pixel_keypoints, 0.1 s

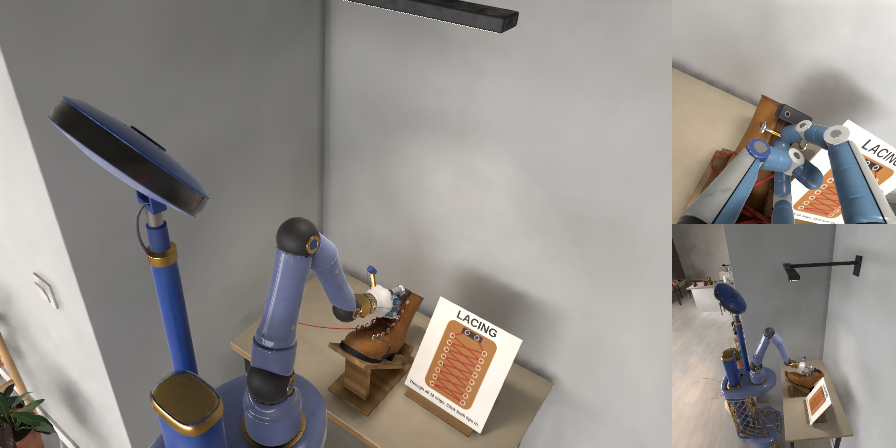R 186 217 1643, 63 -2 78, 73 37 -58, 13, tips 0 28 100, 5 2 136, -10 3 136. Base. Camera 2174, 2 -82 -57

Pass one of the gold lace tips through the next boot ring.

R537613503557603500562608505t500500500i493499496m506500497
